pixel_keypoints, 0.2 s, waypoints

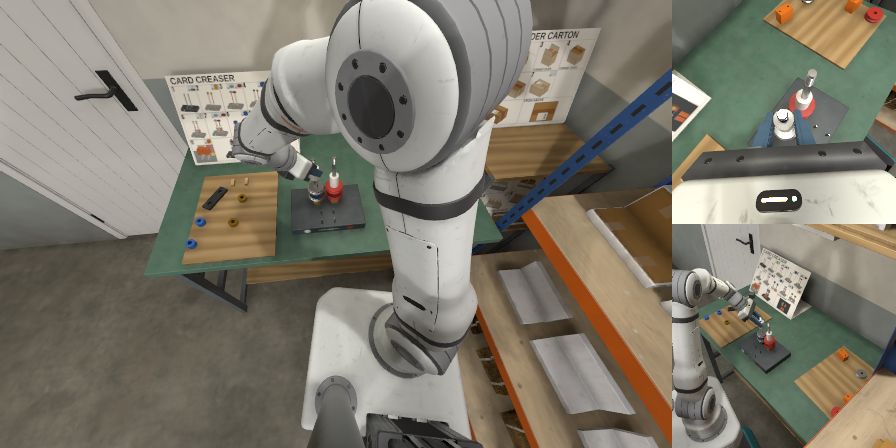R -63 -155 641, 45 1 89, 72 59 -37, 26. Base. Camera 646, 0 -53 -85

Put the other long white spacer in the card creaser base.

R452413541476425527480430542 B499500500
